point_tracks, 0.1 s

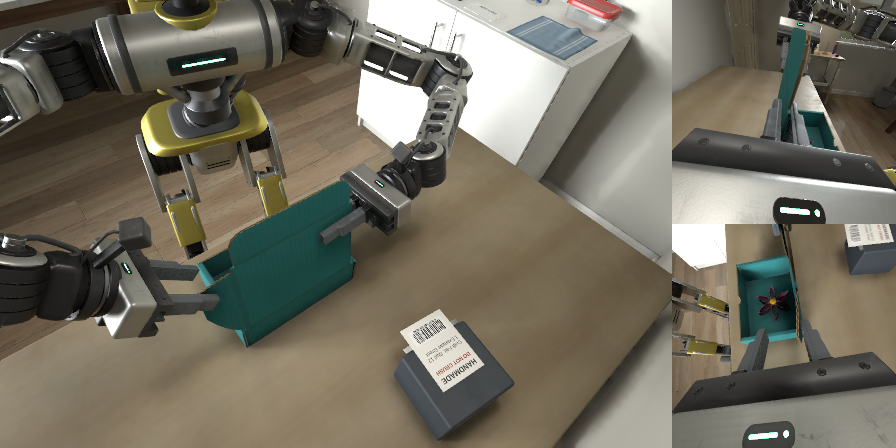R -179 82 527, 53 14 83, 63 59 -50, 46. L -17 10 593, -79 52 -34, -61 -57 55, 9. Base. Camera 642, 6 -62 -78
0: (102.6, 284.5, 0.427)
1: (185.0, 269.6, 0.543)
2: (208.5, 304.0, 0.510)
10: (385.1, 189.8, 0.634)
11: (317.8, 224.5, 0.601)
12: (329.5, 236.0, 0.585)
base: (0.000, 0.000, 0.000)

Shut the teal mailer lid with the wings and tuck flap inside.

0: (106.9, 259.9, 0.452)
1: (184.9, 254.1, 0.568)
2: (206.6, 284.7, 0.534)
10: (379.5, 185.1, 0.642)
11: (315.8, 223.0, 0.607)
12: (324.0, 229.7, 0.594)
